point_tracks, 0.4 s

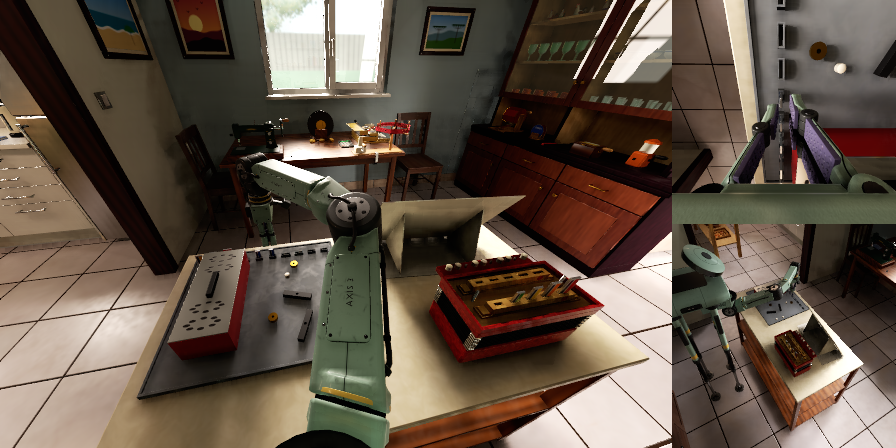R -222 50 746, 0 82 57, 20 56 -81, 14. Base. Camera 571, 0 -82 -58
0: (261.5, 206.9, 0.677)
1: (268.6, 234.9, 0.759)
2: (268.2, 241.1, 0.732)
base: (0.000, 0.000, 0.000)

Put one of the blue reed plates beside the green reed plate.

0: (261.6, 209.5, 0.685)
1: (268.6, 236.7, 0.768)
2: (268.2, 243.0, 0.741)
